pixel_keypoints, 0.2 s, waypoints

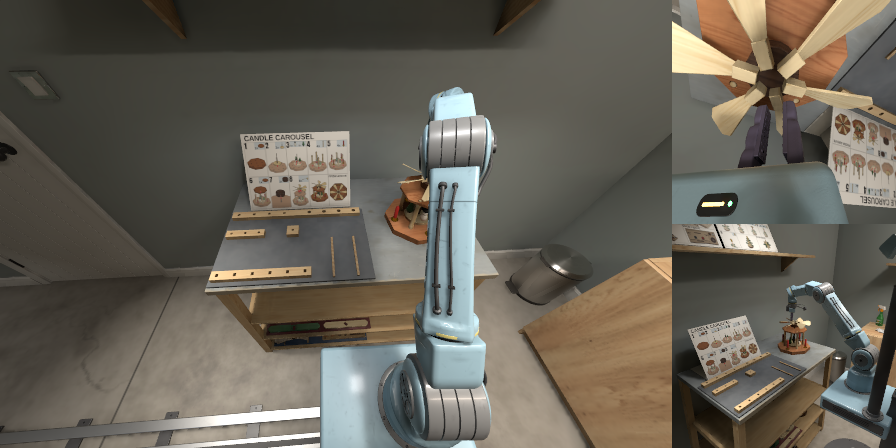R 302 -184 750, 0 68 73, -74 49 -45, 16. Base. Camera 660, 0 -68 -73

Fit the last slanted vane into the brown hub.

R604354470596403481587413466
